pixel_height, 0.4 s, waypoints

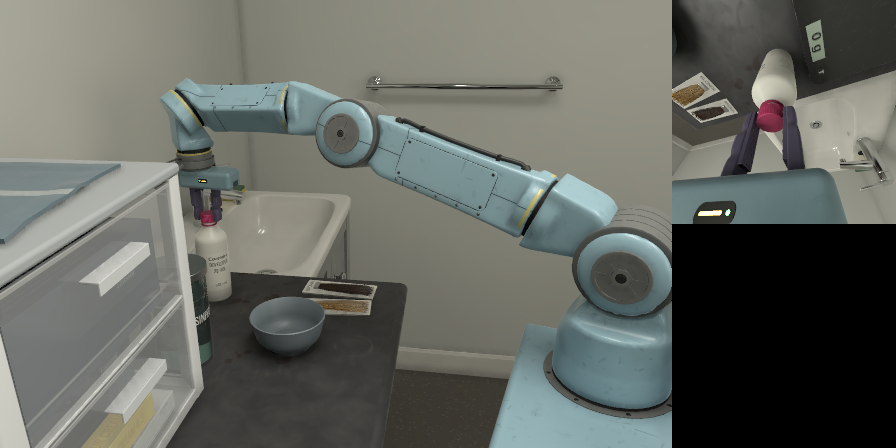R -258 370 1029, 1 100 0, -94 1 33, 27. Base. Camera 541, -1 36 93, 100 2 0

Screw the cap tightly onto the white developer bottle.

R206219154501584499473 B500500500
